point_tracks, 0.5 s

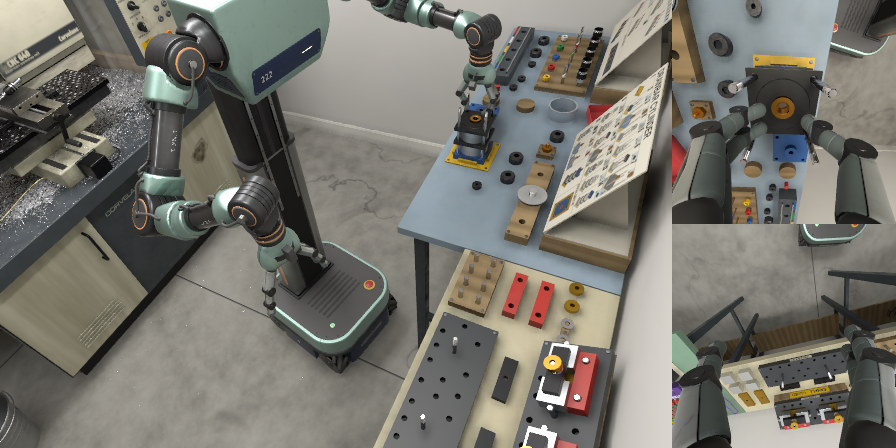R -82 123 947, 25 69 68, 65 -64 41, 126, tips 0 -75 146, 12 74 147, -12 74 147. L 420 -350 1371, 15 66 74, -86 -28 42, 38, tips 0 28 146, 12 -28 147, -12 -27 146. Base. Camera 1866, -15 -66 -74
0: (275.5, 244.6, 0.865)
1: (270.3, 308.0, 0.917)
2: (318.5, 258.7, 0.977)
3: (0.000, -0.075, 0.146)
4: (0.012, 0.074, 0.147)
5: (-0.012, 0.074, 0.147)
10: (478.5, 69.8, 1.283)
11: (465.8, 104.5, 1.383)
12: (485.0, 107.8, 1.359)
13: (0.000, 0.028, 0.146)
14: (0.012, -0.028, 0.147)
15: (-0.012, -0.027, 0.146)
base: (0.000, 0.000, 0.000)

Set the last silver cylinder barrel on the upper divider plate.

0: (275.4, 244.5, 0.865)
1: (270.2, 307.9, 0.917)
2: (318.5, 258.6, 0.977)
10: (480.0, 55.2, 1.250)
11: (456.9, 90.2, 1.363)
12: (496.8, 96.6, 1.314)
13: (0.000, 0.058, 0.146)
14: (0.012, -0.057, 0.147)
15: (-0.012, -0.057, 0.146)
